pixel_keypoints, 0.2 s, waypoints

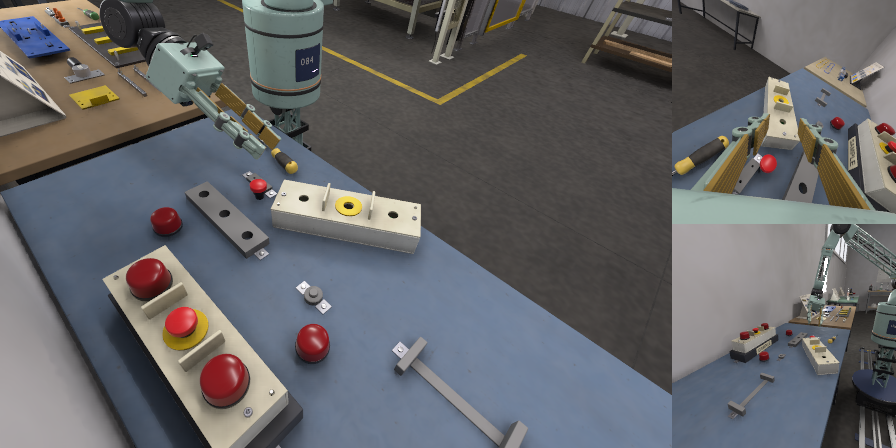R -159 -176 705, 73 67 11, -31 47 -83, 58. Base. Camera 569, 8 -67 -74

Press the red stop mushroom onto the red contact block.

R384333572428391545399411580 B500499500
